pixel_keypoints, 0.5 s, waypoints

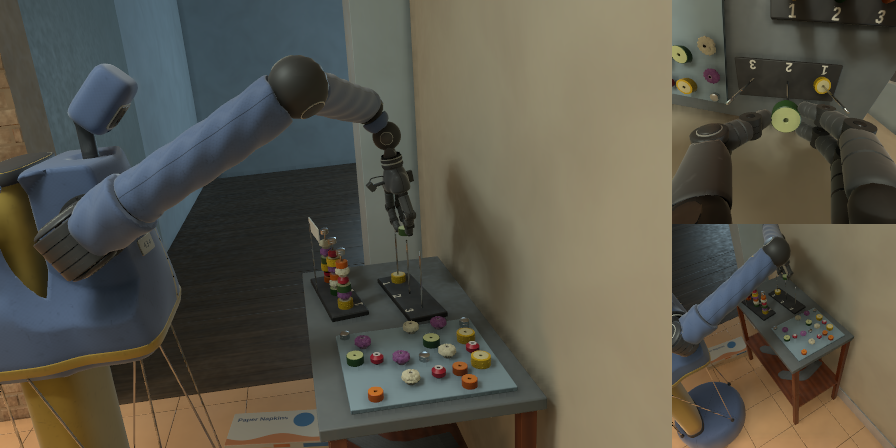R 196 6 1571, 23 92 32, -24 -26 93, 32, tips 0 -27 176, 15 27 178, -15 27 178. Base. Camera 736, -9 -95 -31

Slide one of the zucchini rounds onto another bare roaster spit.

R555510523572565529567559520t500509497i500492498m500493498 B500500500
